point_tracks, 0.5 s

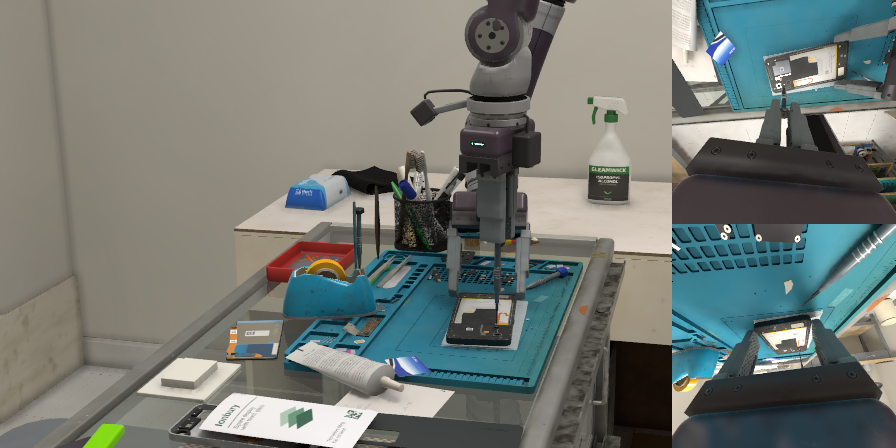R 192 80 1428, -9 93 -35, 98 2 -19, 74. L 185 6 1281, 3 96 26, 57 -23 79, 14. Base. Camera 486, -3 -96 -26
0: (489.8, 198.6, 1.470)
1: (448.9, 284.3, 1.437)
2: (523.4, 286.7, 1.419)
10: (497.1, 124.5, 1.250)
11: (503.0, 224.6, 1.295)
12: (489.6, 231.6, 1.268)
base: (0.000, 0.000, 0.000)

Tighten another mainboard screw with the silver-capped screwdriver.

0: (489.7, 198.6, 1.470)
1: (451.3, 284.4, 1.436)
2: (520.9, 286.6, 1.419)
10: (498.0, 127.8, 1.251)
11: (501.1, 229.2, 1.290)
12: (493.3, 233.4, 1.275)
